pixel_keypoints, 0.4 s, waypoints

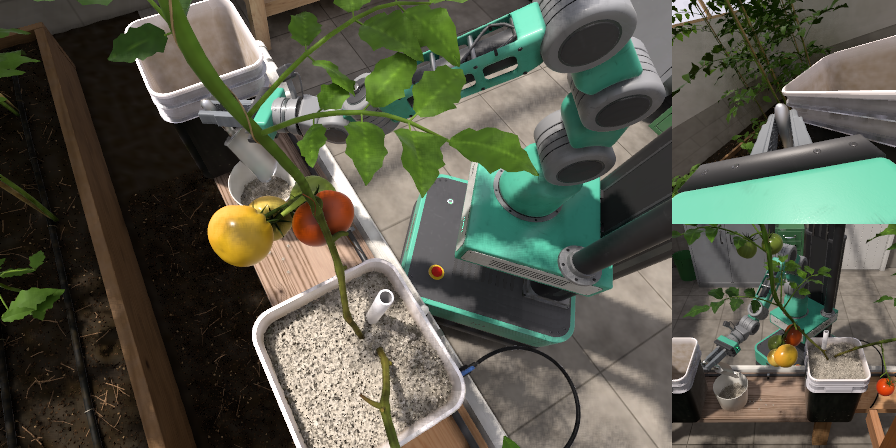R -248 -221 723, -97 -11 21, 21 -79 58, 22. Camera 886, 3 -42 -91

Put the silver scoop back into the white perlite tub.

R426376633378383647381375628
